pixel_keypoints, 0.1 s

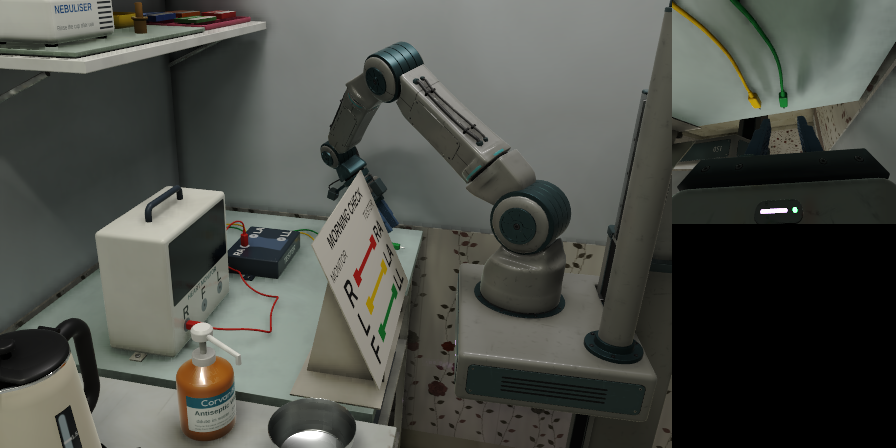R 133 4 1544, 57 82 5, 40 -33 85, 38. Base. Camera 645, 2 -93 -38

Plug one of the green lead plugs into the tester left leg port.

R525442502549508502557496501 B500500500
